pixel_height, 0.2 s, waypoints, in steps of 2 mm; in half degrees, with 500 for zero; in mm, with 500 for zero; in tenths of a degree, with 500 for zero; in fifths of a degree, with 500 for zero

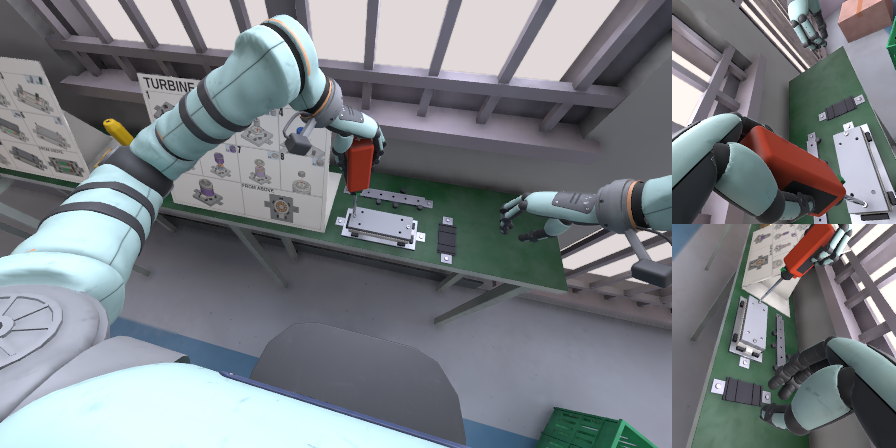R 290 381 192, 0 100 0, -72 0 70, 14, tips 13 27 105, 20 53 105, 6 53 105. L 26 330 307, 1 100 0, -97 1 -24, 36, tips 12 -14 104, 18 -62 105, 4 -63 105. Base. Head 14 52. Camera 1323, -3 87 49, 100 4 0

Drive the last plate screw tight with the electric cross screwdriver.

R516231471500500500501t500500500i500500500m500500500 L357163495500500500485t505472493i499516496m500512496 B500500500
